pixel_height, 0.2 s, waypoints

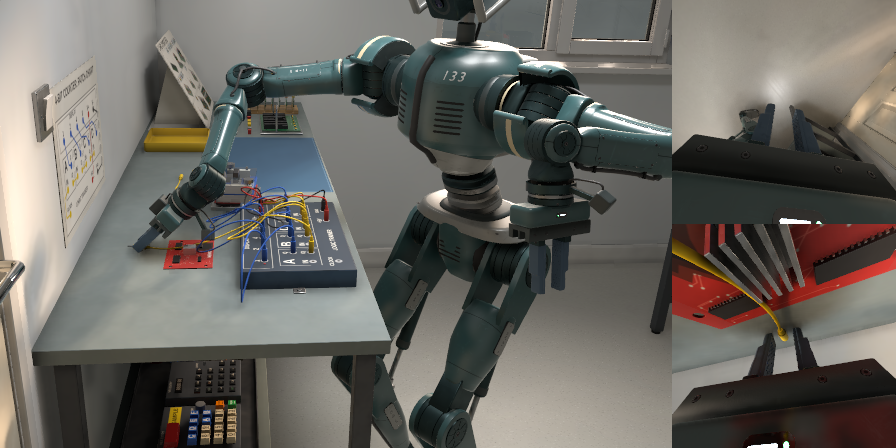R -400 612 1426, -71 70 5, -7 0 -100, 26. L 329 448 944, 7 99 -16, -91 0 -41, 26. Base. Camera 628, 1 36 93, 100 -4 0

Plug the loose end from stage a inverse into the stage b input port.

R141242016500500499501 L547282180500500500500 B500500500
